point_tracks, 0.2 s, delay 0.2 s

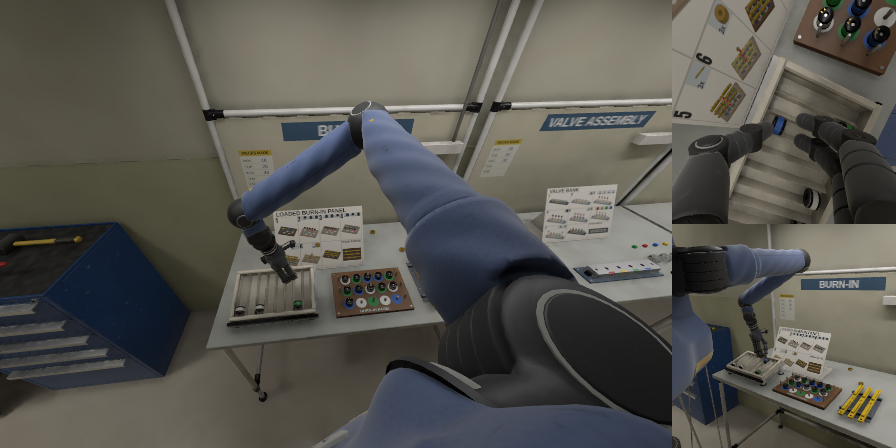R -197 193 921, 18 59 78, 44 66 -60, 28, tips 0 -26 176, 15 25 178, -15 25 178. Base. Camera 886, 0 -77 -64
0: (275.8, 256.0, 0.827)
1: (285.4, 265.4, 0.936)
2: (289.0, 274.6, 0.907)
3: (0.000, -0.026, 0.176)
4: (0.015, 0.025, 0.178)
5: (-0.015, 0.025, 0.178)
base: (0.000, 0.000, 0.000)

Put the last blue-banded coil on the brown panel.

0: (276.5, 256.4, 0.831)
1: (285.9, 265.8, 0.940)
2: (289.6, 275.0, 0.911)
4: (0.015, 0.024, 0.177)
